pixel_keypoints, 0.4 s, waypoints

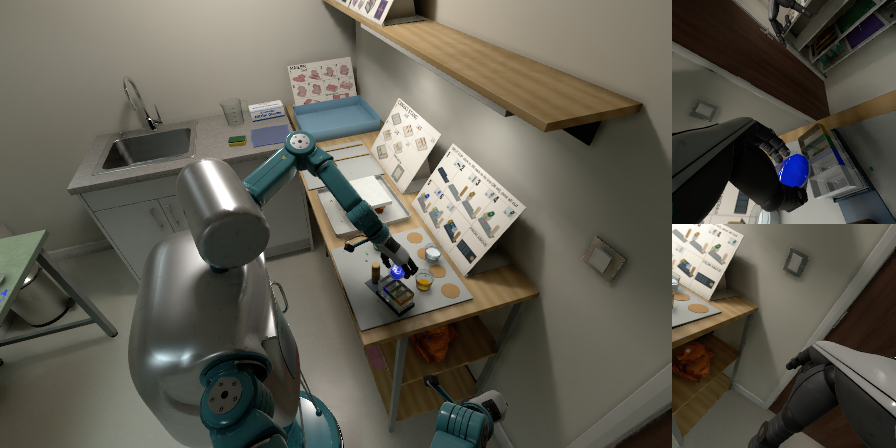R 295 400 736, -2 55 84, 96 -24 17, 71, tips 15 -12 123, 16 105 124, 6 43 74. L 190 140 1041, 21 59 78, -79 -36 49, 48, tips 15 -14 124, 21 -76 125, 4 -77 125. Base. Camera 1832, -6 -75 -66

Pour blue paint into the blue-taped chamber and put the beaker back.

R657765500617784501652765499t500500500i500499500m500500500 L557538498553562496568573503t501482497i500511498m500506499 B500500500
